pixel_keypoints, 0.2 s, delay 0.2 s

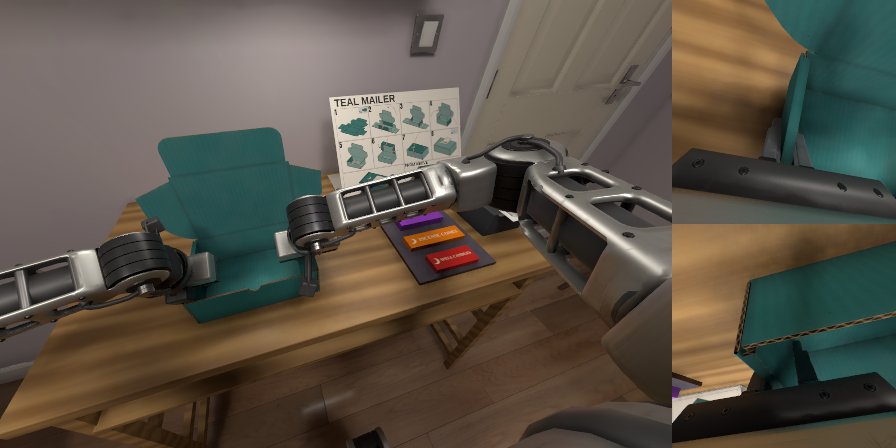R -69 66 528, -16 33 93, -95 19 -24, 25. L -277 119 488, -14 35 93, 95 -20 22, 9. Base. Head -17 41. Camera 434, 0 -75 -66

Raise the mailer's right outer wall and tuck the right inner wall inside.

R474518505475539498466543510 L337573502370584500360588504 B500500500 E501500
